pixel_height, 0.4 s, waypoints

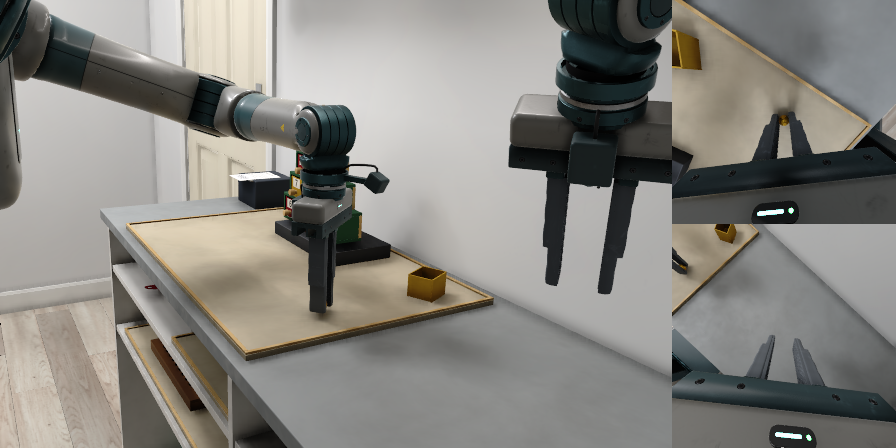R 232 189 548, 16 93 34, 91 0 -42, 34. L -11 365 890, 0 100 0, -34 0 -94, 18. Base. Camera 395, 1 26 96, 100 -3 0

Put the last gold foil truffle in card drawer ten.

R579271206 L356265078500509500497 B500500500
